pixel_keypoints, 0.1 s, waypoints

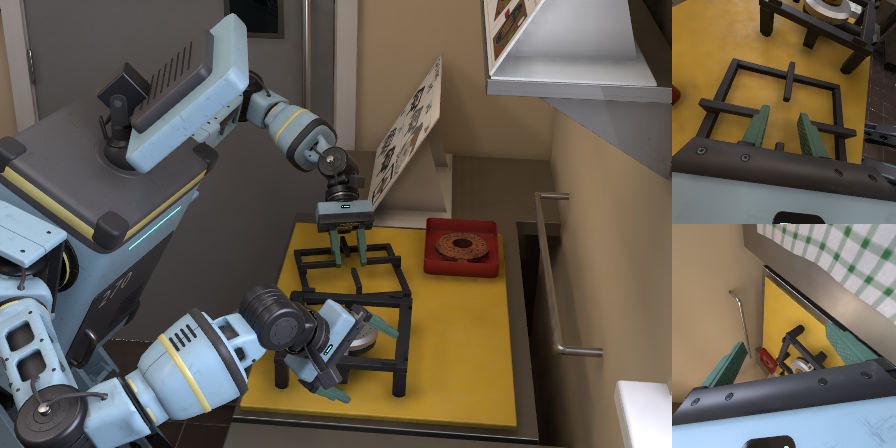R 43 206 1538, 63 39 67, -58 81 7, 110. L 29 72 2061, 11 90 -41, -99 6 -15, 40. Base. Camera 1057, 1 -89 -46

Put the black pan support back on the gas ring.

R475672497554656497503761498 L506472499491555498535550501 B500500500
